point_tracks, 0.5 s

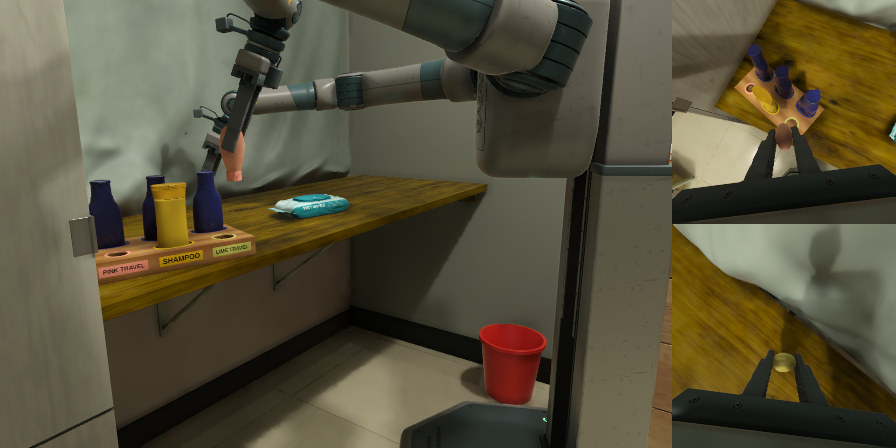R -390 -110 1463, -40 89 23, 9 -22 97, 36. L -194 -150 929, -36 91 23, 7 -22 97, 28. Base. Camera 1025, -1 -98 -22
0: (216.3, 147.9, 1.435)
1: (199.0, 187.0, 1.436)
2: (205.5, 184.3, 1.490)
10: (251.4, 80.4, 0.901)
11: (234.4, 142.1, 0.952)
12: (227.4, 143.6, 0.906)
base: (0.000, 0.000, 0.000)

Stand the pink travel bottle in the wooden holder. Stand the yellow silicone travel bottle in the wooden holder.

0: (216.2, 148.0, 1.434)
1: (198.9, 187.0, 1.435)
2: (205.4, 184.3, 1.489)
10: (167.5, 79.6, 0.792)
11: (149.9, 149.4, 0.837)
12: (140.9, 151.6, 0.791)
base: (0.000, 0.000, 0.001)
